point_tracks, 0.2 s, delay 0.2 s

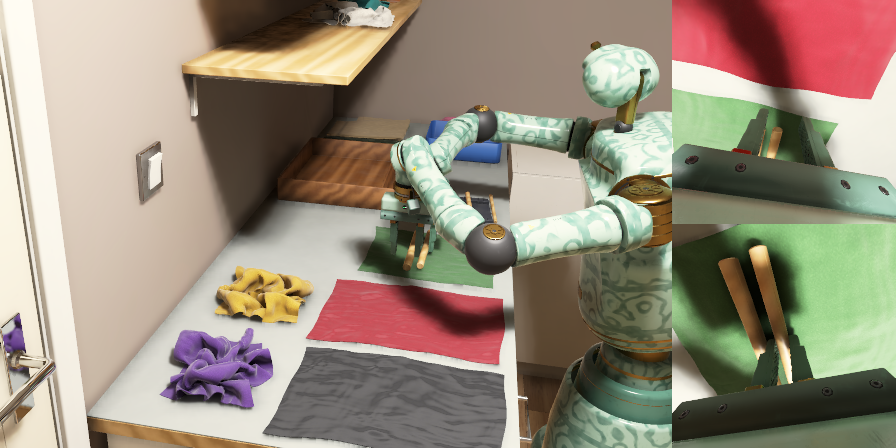R 213 51 1721, -4 92 40, 97 13 -20, 15. L 151 55 1566, -3 92 39, -97 -11 20, 40. Base. Camera 740, 3 -92 -39
0: (429.1, 197.5, 1.674)
1: (417.3, 243.5, 1.725)
2: (432.0, 245.5, 1.718)
10: (408.3, 196.4, 1.519)
11: (390.9, 246.6, 1.572)
12: (418.4, 249.9, 1.560)
base: (0.000, 0.000, 0.000)

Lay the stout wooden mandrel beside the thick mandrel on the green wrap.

0: (428.9, 199.3, 1.675)
1: (418.0, 245.4, 1.726)
2: (431.1, 247.1, 1.719)
10: (408.3, 196.4, 1.519)
11: (391.0, 246.5, 1.572)
12: (418.5, 249.9, 1.560)
